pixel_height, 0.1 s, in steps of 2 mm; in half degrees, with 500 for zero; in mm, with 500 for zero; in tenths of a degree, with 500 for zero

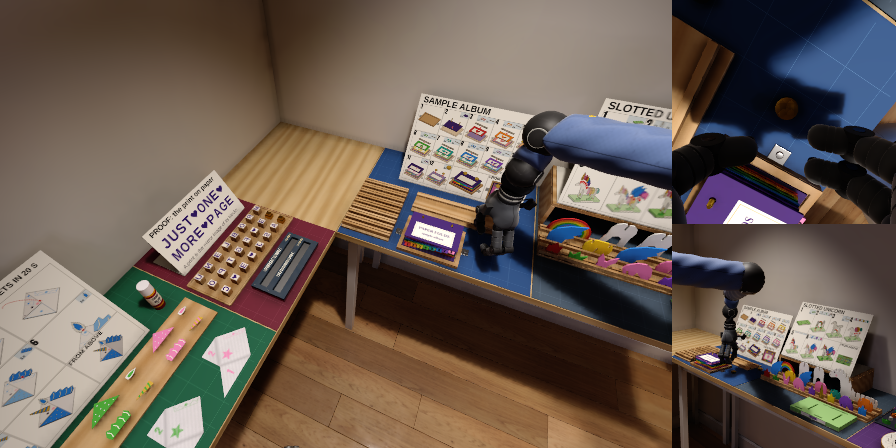R 429 746 585, 0 100 1, 7 1 -100, 39, tips 0 -33 160, 15 28 160, -15 28 160. Base. Camera 1587, 0 75 66, 100 1 0

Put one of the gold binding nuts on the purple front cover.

R483240421500500500498t500503499i500500500m500500500 B500500500
